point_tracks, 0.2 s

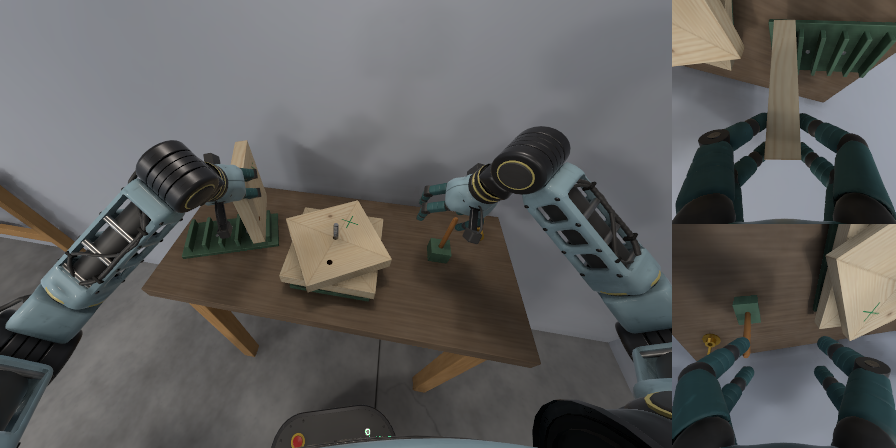R 226 -22 548, -12 27 95, -97 -26 -5, 70, tips 18 -43 131, 19 43 131, -19 43 131, -19 -43 131. L -207 -75 541, -6 -8 100, -99 16 -4, 23, tips 19 19 130, 19 -20 131, -19 -20 131, -19 19 131. Base. Head -6 50. Camera 602, 0 -64 -77
0: (477.7, 190.3, 0.434)
1: (460.8, 218.0, 0.551)
2: (421.1, 207.2, 0.546)
3: (0.018, -0.043, 0.131)
4: (0.019, 0.043, 0.131)
5: (-0.019, 0.043, 0.131)
6: (-0.019, -0.043, 0.131)
10: (212.7, 182.7, 0.422)
11: (226.3, 188.7, 0.540)
12: (246.8, 185.6, 0.542)
13: (0.019, 0.019, 0.130)
14: (0.019, -0.020, 0.131)
15: (-0.019, -0.020, 0.131)
16: (-0.019, 0.019, 0.131)
base: (0.000, 0.000, 0.000)
head: (-0.110, 0.872)

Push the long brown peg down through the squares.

0: (485.1, 183.6, 0.457)
1: (476.9, 208.1, 0.570)
2: (435.8, 202.9, 0.575)
10: (182.5, 163.3, 0.391)
11: (220.9, 172.7, 0.512)
12: (233.4, 168.3, 0.507)
13: (0.019, -0.006, 0.118)
14: (0.019, 0.018, 0.108)
15: (-0.019, 0.018, 0.108)
16: (-0.019, -0.018, 0.109)
